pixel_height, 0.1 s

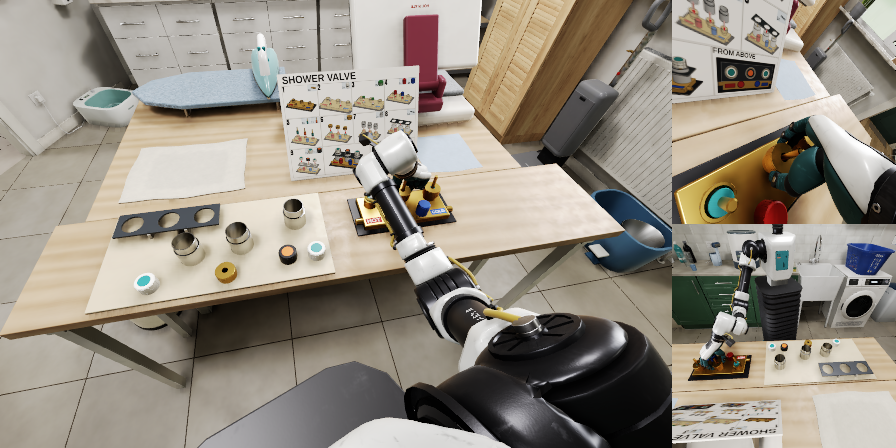R 197 567 577, -1 100 0, 71 1 71, 38, tips 16 20 124, 24 73 125, 7 74 126, -10 43 56, -22 41 51. Base. Camera 630, 2 78 63, 100 -2 0

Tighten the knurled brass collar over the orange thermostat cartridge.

R402191063500559499485t500519495i498491498m500489497r500500500l501500500 B500500500
